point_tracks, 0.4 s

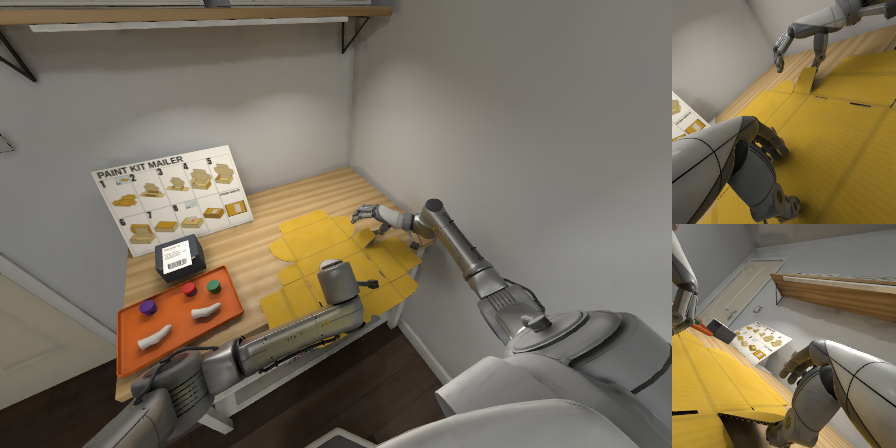R 96 11 879, -68 35 65, -66 -68 -32, 65, tips 12 10 134, 25 91 136, 6 91 135, -11 92 131. L 1 194 735, 0 72 69, 17 68 -71, 60, tips 12 -13 134, 24 -89 135, 6 -89 134, -11 -91 131. Base. Camera 1458, 0 -74 -68
0: (388.1, 213.8, 0.801)
1: (368.3, 233.8, 0.892)
2: (353.8, 218.1, 0.865)
3: (0.012, 0.010, 0.134)
4: (0.025, 0.091, 0.136)
5: (0.006, 0.091, 0.135)
6: (-0.011, 0.092, 0.131)
10: (335.3, 262.6, 0.652)
11: (337.6, 298.4, 0.706)
12: (333.0, 275.7, 0.763)
13: (0.012, -0.013, 0.134)
14: (0.024, -0.089, 0.135)
15: (0.006, -0.089, 0.134)
16: (-0.011, -0.091, 0.131)
base: (0.000, 0.000, 0.000)

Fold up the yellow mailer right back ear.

0: (378.5, 207.6, 0.778)
1: (359.7, 232.2, 0.858)
2: (343.4, 219.6, 0.824)
3: (0.012, 0.013, 0.135)
4: (0.025, 0.090, 0.136)
5: (0.006, 0.090, 0.135)
10: (334.2, 262.7, 0.661)
11: (337.3, 300.0, 0.708)
12: (332.8, 277.0, 0.771)
13: (0.012, -0.011, 0.134)
14: (0.025, -0.091, 0.136)
15: (0.006, -0.091, 0.135)
